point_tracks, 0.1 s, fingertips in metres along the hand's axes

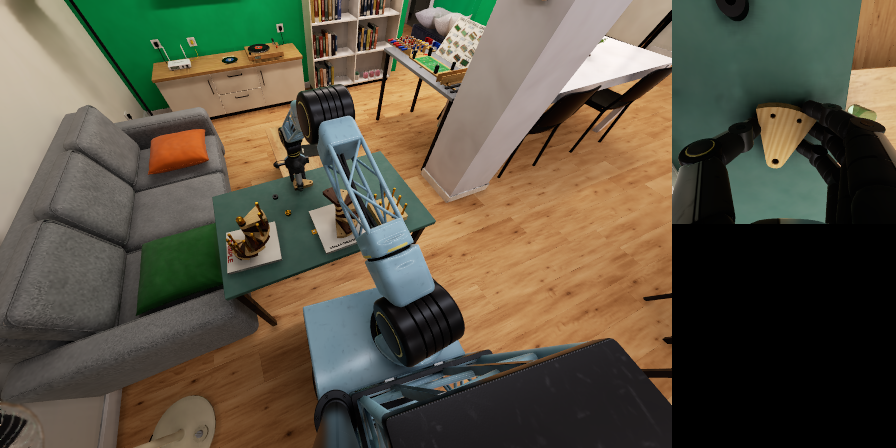R -195 -222 1180, 0 56 83, -26 -80 54, 61, tips 0 -42 175, 30 32 178, 0 42 178, -30 28 177. Base. Camera 1638, 0 -56 -83
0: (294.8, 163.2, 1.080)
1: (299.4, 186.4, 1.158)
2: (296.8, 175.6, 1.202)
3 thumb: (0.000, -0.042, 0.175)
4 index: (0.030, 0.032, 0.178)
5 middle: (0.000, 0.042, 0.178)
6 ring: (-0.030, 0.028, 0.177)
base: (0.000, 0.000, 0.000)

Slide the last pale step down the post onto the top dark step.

0: (294.8, 163.2, 1.080)
1: (299.1, 185.4, 1.162)
2: (297.0, 176.6, 1.198)
3 thumb: (0.000, -0.017, 0.168)
4 index: (0.030, 0.021, 0.175)
5 middle: (0.000, 0.019, 0.173)
6 ring: (-0.030, 0.019, 0.174)
